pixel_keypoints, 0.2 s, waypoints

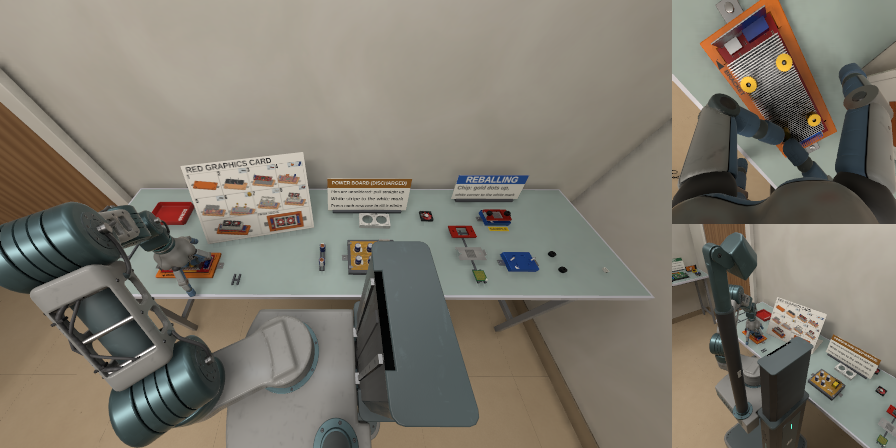R -500 146 785, -3 52 85, 97 -21 16, 6, tips 0 -13 128, 98 0 155, 0 12 128, -98 0 156. Base. Head -90 52. Camera 745, 0 -62 -79

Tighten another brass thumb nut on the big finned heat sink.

R336539501356561503359560499t500515485i500500500m500481477r500500500 B500500500
